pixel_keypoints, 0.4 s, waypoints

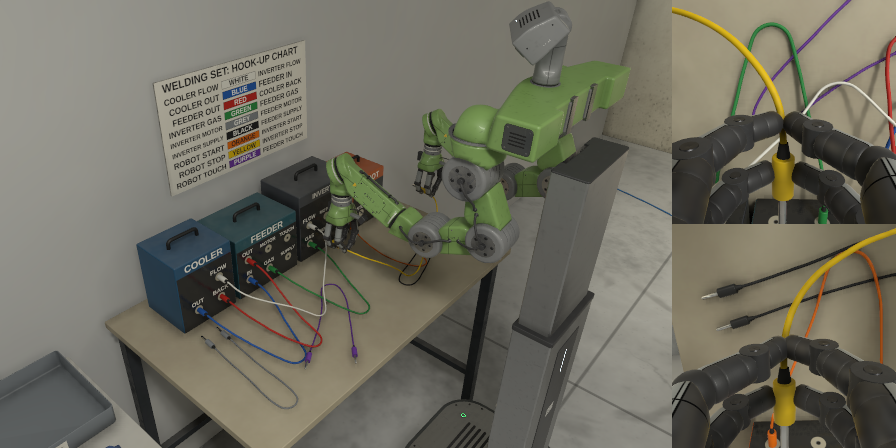R 318 -114 2069, -2 84 54, -67 39 -63, 0, tips 18 -3 146, 18 6 147, -18 12 146, -18 -13 145. L 16 64 1786, 0 85 53, -67 39 -63, 0, tips 18 6 147, 18 -9 147, -18 -13 146, -18 12 145. Base. Camera 1227, 1 -85 -53

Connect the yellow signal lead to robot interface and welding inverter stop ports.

R594403500592448500589451500t500528481i500460470m500461475r500538476 L505479500t500471481i500541471m500538476r500463477 B508501500
